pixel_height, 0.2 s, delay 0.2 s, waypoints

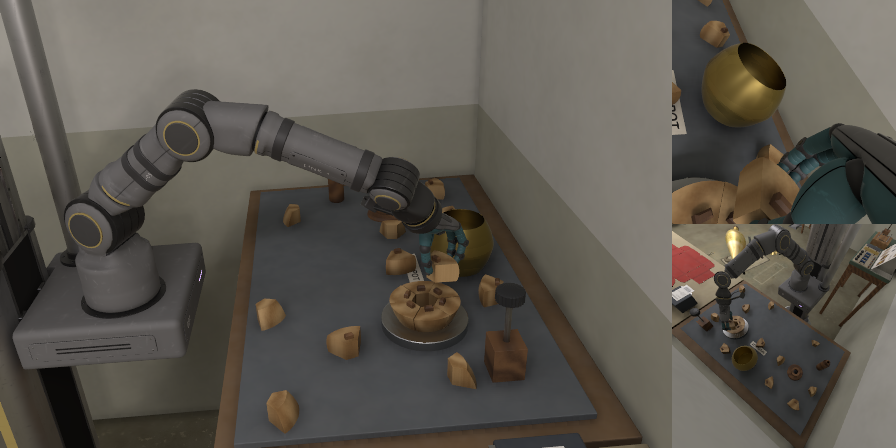R 149 572 942, 3 100 1, 81 -3 58, 38, tips 13 12 104, 18 63 105, 4 63 105. Base. Camera 694, -2 46 89, 100 5 0

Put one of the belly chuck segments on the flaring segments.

R442262121501498500486t501511499i500492499m500496499 B500500500
